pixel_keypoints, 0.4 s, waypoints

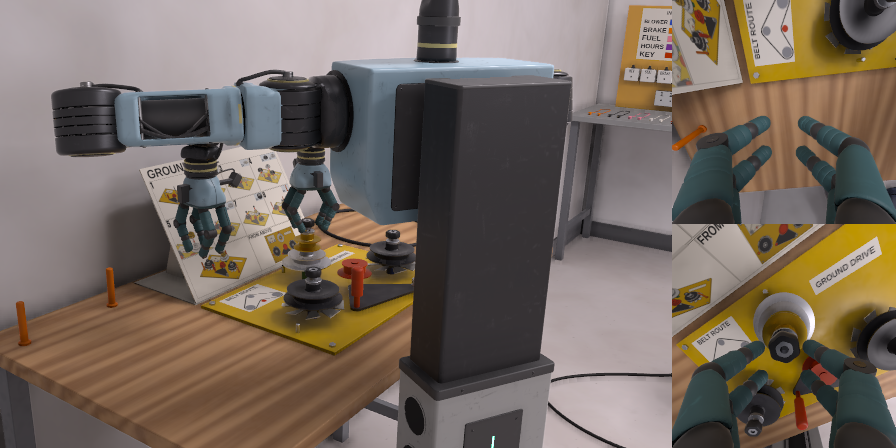R -56 -2 1537, -2 95 30, 92 -10 39, 39, tips 18 -28 131, 19 27 132, -19 26 131, -19 -26 131. L -246 40 1324, -2 95 30, 74 21 -64, 28, tips 19 22 131, 19 -22 131, -19 -22 131, -19 21 131. Base. Camera 608, 2 -95 -30

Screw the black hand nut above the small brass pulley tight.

R479415507474500499483490515t500500500i500500500m500500500r500499500 L365437500377536499359525501t500500500i500500501m500500501r500500500 B500500500
